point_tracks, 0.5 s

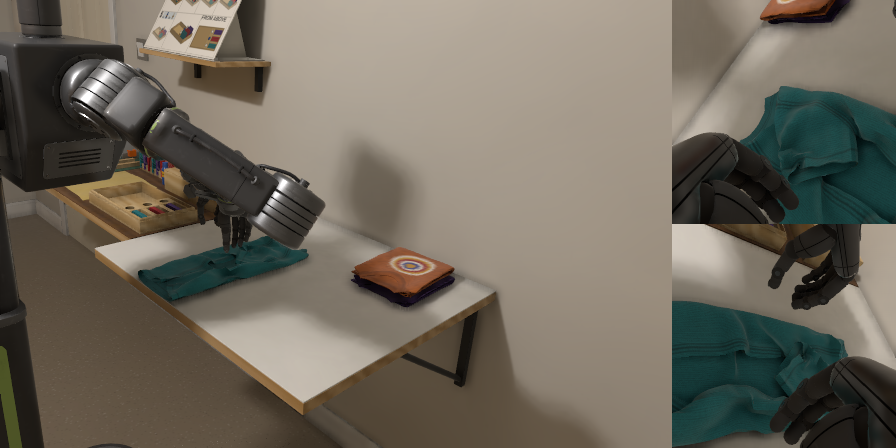R -237 46 1222, -6 97 21, -2 -21 98, 26, tips 13 20 104, 18 59 105, 3 59 105, -11 59 102, -24 61 91. L -308 -8 1369, -21 94 28, -88 -6 -46, 24, tips 13 -21 104, 17 -57 105, 3 -57 105, -10 -58 102, -23 -60 92. Base. Camera 1385, 7 -93 -35
0: (228.6, 189.9, 1.196)
1: (225.5, 246.5, 1.199)
2: (229.1, 241.2, 1.244)
3: (0.013, 0.020, 0.104)
4: (0.018, 0.059, 0.105)
5: (0.003, 0.059, 0.105)
6: (-0.011, 0.059, 0.102)
7: (-0.024, 0.061, 0.091)
10: (217.3, 173.1, 1.335)
11: (201.0, 219.4, 1.358)
12: (218.7, 220.5, 1.379)
13: (0.013, -0.021, 0.104)
14: (0.017, -0.057, 0.105)
15: (0.003, -0.057, 0.105)
16: (-0.010, -0.058, 0.102)
17: (-0.023, -0.060, 0.092)
base: (0.000, 0.000, 0.000)

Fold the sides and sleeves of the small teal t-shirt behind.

0: (212.7, 198.8, 1.190)
1: (212.4, 255.6, 1.196)
2: (213.1, 249.3, 1.241)
3: (0.012, 0.019, 0.104)
6: (-0.011, 0.058, 0.102)
10: (236.1, 184.5, 1.327)
11: (222.3, 232.0, 1.350)
12: (239.3, 231.3, 1.375)
13: (0.013, -0.020, 0.104)
15: (0.003, -0.058, 0.105)
16: (-0.011, -0.057, 0.102)
